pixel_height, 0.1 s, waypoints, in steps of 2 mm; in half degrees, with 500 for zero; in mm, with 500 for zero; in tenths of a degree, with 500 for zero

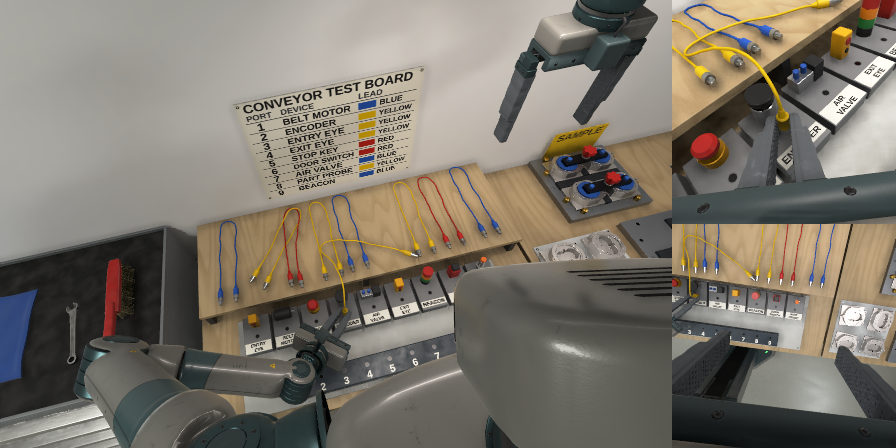R 304 413 447, 0 100 0, 97 0 23, 128. L -41 946 323, 36 57 73, 90 0 -44, 15. Base. Camera 1861, -5 84 54, 100 6 0

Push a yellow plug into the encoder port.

R542122724500500500500 L343314458500500500509 B500500500
